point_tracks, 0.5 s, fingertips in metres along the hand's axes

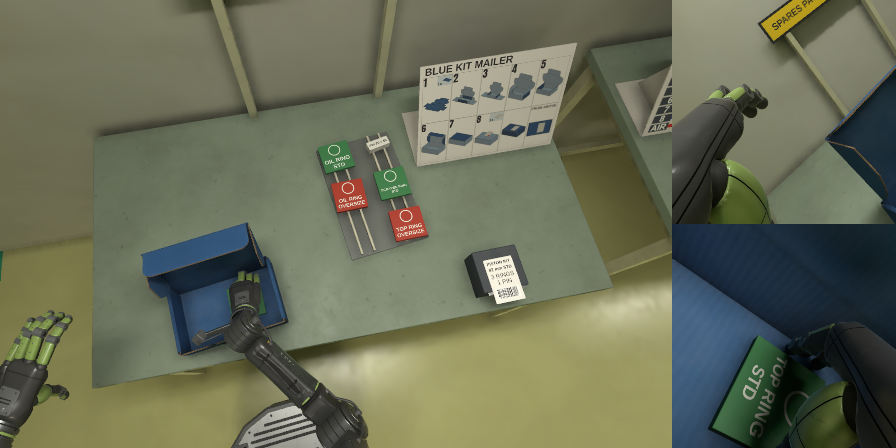R -240 208 1126, 1 33 94, -26 -91 32, 96, tips 15 -14 122, 21 107 124, 4 116 123, -13 108 121, -28 106 101. L -496 243 789, 16 -27 95, -20 93 30, 96, tips 15 36 106, 21 -130 107, 4 -131 108, -12 -131 104, -30 -124 84. Base. Camera 1945, 0 -34 -94
0: (234.5, 293.2, 1.013)
1: (249.2, 322.5, 1.108)
2: (240.9, 280.2, 1.145)
3 thumb: (0.015, -0.014, 0.122)
4 index: (0.021, 0.107, 0.124)
5 middle: (0.004, 0.116, 0.123)
6 ring: (-0.013, 0.108, 0.121)
7 little: (-0.028, 0.106, 0.101)
10: (11.7, 395.4, 0.675)
11: (68.6, 378.7, 0.806)
12: (69.3, 326.4, 0.771)
13 thumb: (0.015, 0.036, 0.106)
14 index: (0.021, -0.130, 0.107)
15 middle: (0.004, -0.131, 0.108)
16 ring: (-0.012, -0.131, 0.104)
17 little: (-0.030, -0.124, 0.084)
base: (0.000, 0.000, 0.000)

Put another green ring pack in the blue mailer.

0: (230.0, 299.7, 0.940)
1: (244.8, 321.0, 1.051)
2: (234.4, 275.5, 1.066)
3 thumb: (0.015, -0.015, 0.122)
4 index: (0.021, 0.108, 0.123)
5 middle: (0.004, 0.108, 0.125)
10: (11.8, 395.2, 0.675)
11: (68.7, 378.6, 0.806)
12: (69.3, 326.2, 0.772)
13 thumb: (0.015, 0.037, 0.105)
15 middle: (0.004, -0.130, 0.108)
17 little: (-0.031, -0.126, 0.083)
